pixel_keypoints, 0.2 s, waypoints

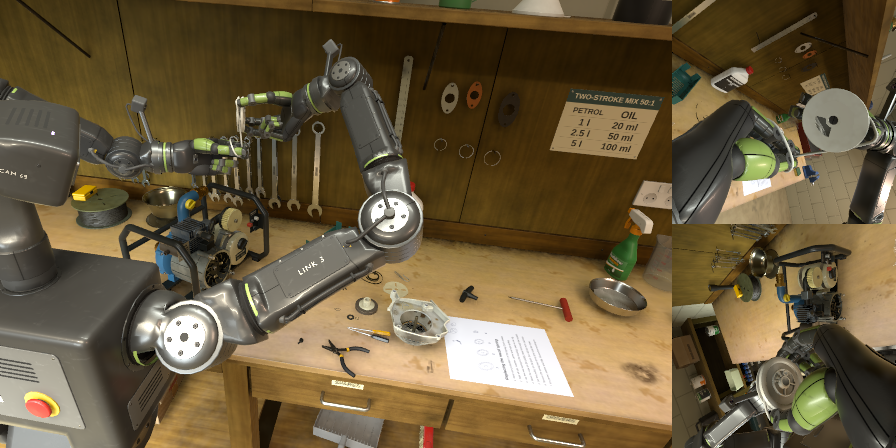R -180 -222 804, -99 1 -12, -11 42 90, 60, tips 5 11 123, 25 84 125, 6 87 126, -10 43 56, -22 41 51. L -188 -146 815, 93 12 -34, -36 24 -90, 0, tips 16 -42 126, 24 -50 125, 6 -48 125, -10 -42 57, -22 -41 52. Camera 770, 7 -86 -50

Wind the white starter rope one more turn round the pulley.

R469332497407313506410346489t511517499i498488499m500485498r500499500l500500500 L357388503403395504409394504t500487496i498506498m500503498r500500500l501500501
